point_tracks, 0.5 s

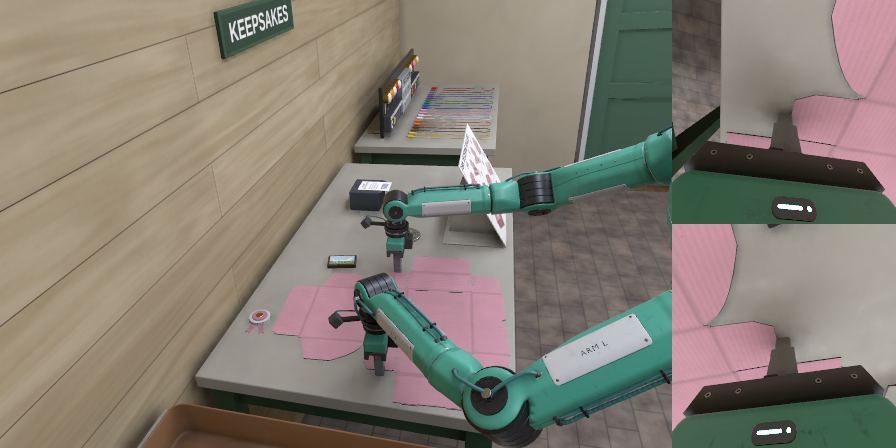R 182 131 1553, 8 87 49, 21 -49 84, 0. L 99 329 1190, 8 89 45, 21 -45 87, 0. Base. Camera 861, -8 -88 -46
0: (395.7, 232.3, 1.494)
1: (396.4, 269.2, 1.544)
2: (397.1, 265.3, 1.561)
10: (376.6, 325.6, 1.136)
11: (379.4, 365.2, 1.199)
12: (378.2, 371.3, 1.181)
base: (0.000, 0.000, 0.000)

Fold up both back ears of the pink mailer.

0: (394.2, 227.5, 1.465)
1: (395.1, 264.4, 1.520)
2: (395.9, 260.4, 1.536)
10: (377.3, 310.6, 1.139)
11: (379.5, 352.3, 1.198)
12: (378.3, 358.1, 1.180)
